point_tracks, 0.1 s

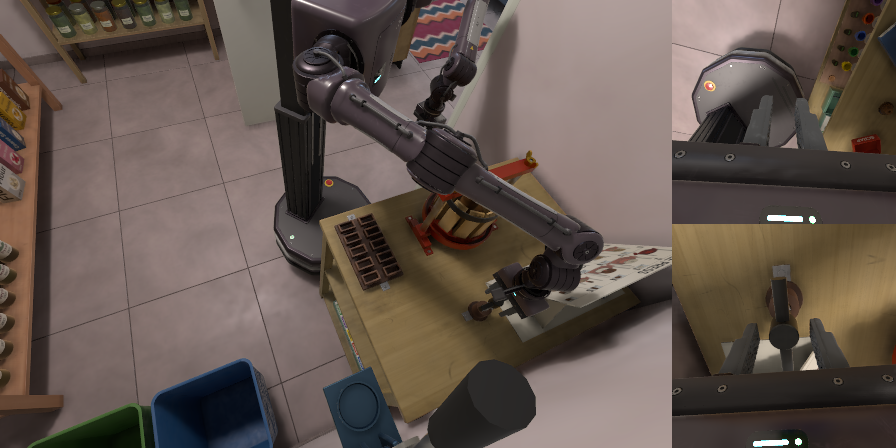R 408 195 782, -6 48 87, -37 -82 43, 50. L 322 -330 1172, -7 48 87, 53 76 -38, 22. Base. Camera 1618, 6 -48 -87
0: (525.2, 285.8, 0.677)
1: (505.1, 313.5, 0.767)
2: (488.5, 287.7, 0.797)
10: (431.1, 110.2, 1.067)
11: (423.9, 139.2, 1.164)
12: (416.9, 132.0, 1.180)
base: (0.000, 0.000, 0.000)

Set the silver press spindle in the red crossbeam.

0: (523.7, 286.4, 0.682)
1: (499.1, 306.3, 0.780)
2: (492.0, 295.3, 0.793)
10: (431.0, 110.1, 1.067)
11: (423.8, 139.2, 1.164)
12: (416.8, 131.9, 1.179)
